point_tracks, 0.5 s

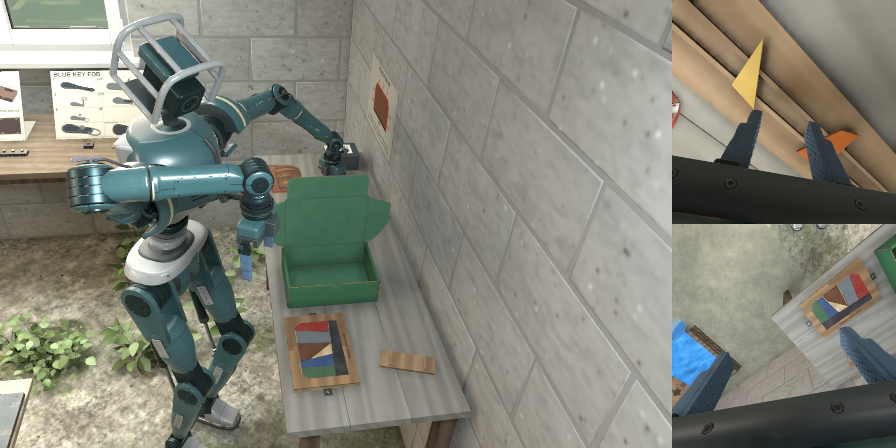R -171 74 1262, -6 81 59, 28 -55 78, 110. L -21 -143 2280, -6 80 60, 67 47 -57, 45. Base. Camera 2064, 6 -80 -59
0: (256.1, 212.0, 1.191)
1: (245.3, 275.1, 1.211)
2: (268.4, 239.6, 1.313)
10: (331.4, 160.8, 2.208)
11: (335.2, 190.6, 2.261)
12: (324.2, 183.3, 2.298)
base: (0.000, 0.000, 0.000)

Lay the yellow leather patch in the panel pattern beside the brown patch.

0: (256.0, 212.6, 1.190)
1: (245.3, 275.7, 1.210)
2: (268.3, 240.0, 1.312)
10: (331.5, 160.8, 2.208)
11: (335.2, 190.6, 2.260)
12: (324.2, 183.4, 2.297)
base: (-0.015, 0.035, 0.032)
